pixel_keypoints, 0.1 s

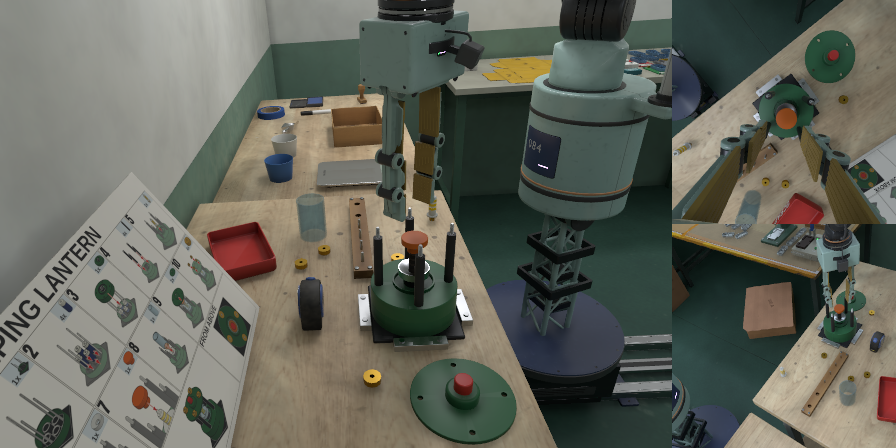R 107 -43 697, 5 86 51, -70 39 -60, 56. Base. Camera 525, -6 -87 -49

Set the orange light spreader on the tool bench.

R579371513592474509561502510 B500500500
